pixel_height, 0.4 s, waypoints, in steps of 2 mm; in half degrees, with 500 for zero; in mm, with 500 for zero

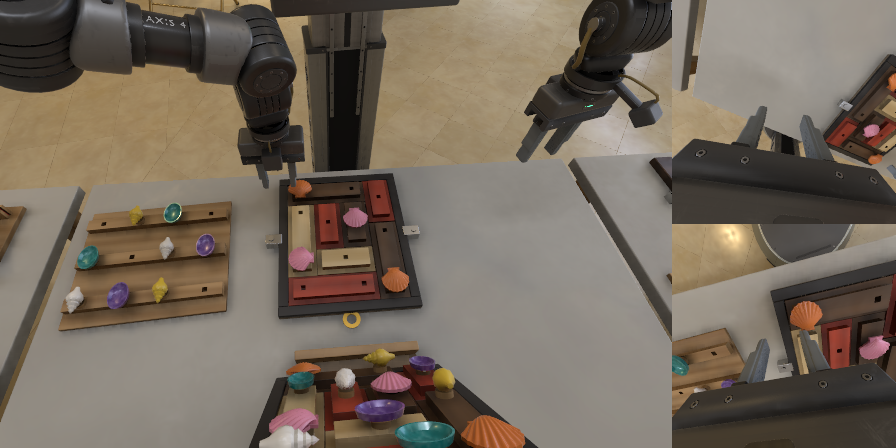R -110 528 446, -1 100 0, 100 1 9, 43. L 346 413 419, 0 100 0, -95 0 -32, 47. Camera 1393, 1 84 54, 100 -1 0

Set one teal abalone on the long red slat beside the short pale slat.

R191205434500498500501 L537149490500500500500
